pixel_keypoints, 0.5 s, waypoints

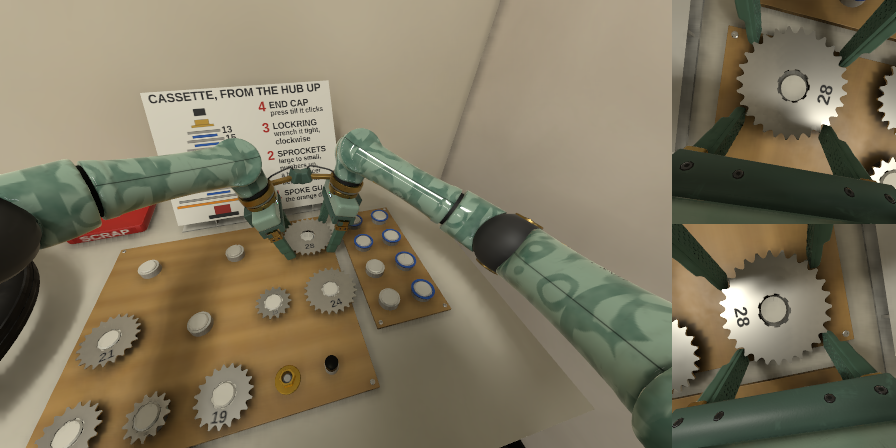R -21 19 593, -30 74 60, -24 -67 71, 90. L -112 33 575, 28 65 71, 24 67 -71, 90. Base. Head -14 43. Camera 440, 0 -73 -68

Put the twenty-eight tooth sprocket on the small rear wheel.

R499417385486515395478468400 L413432380445524396442475401 B500500500
